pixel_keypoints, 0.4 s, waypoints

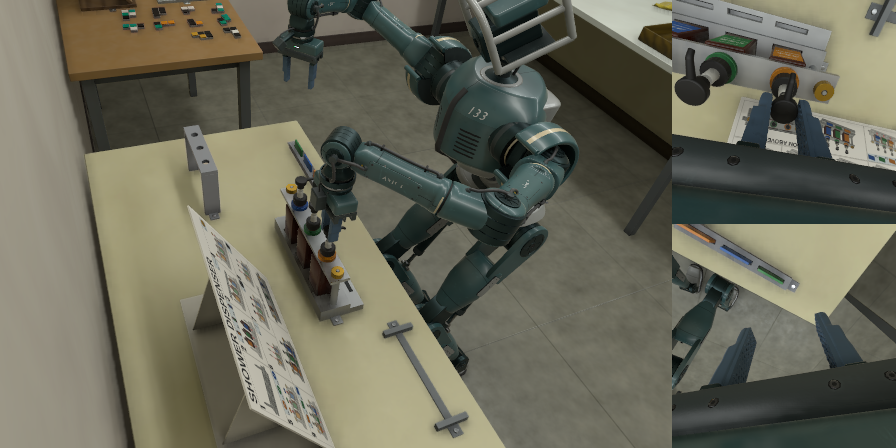R -101 -392 1496, -9 72 69, -91 -35 24, 63. L -13 13 1126, -11 72 69, 39 67 -64, 25. Base. Camera 995, 9 -72 -69

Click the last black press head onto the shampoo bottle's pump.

R464222500 L499439498498520495488493501 B500500500
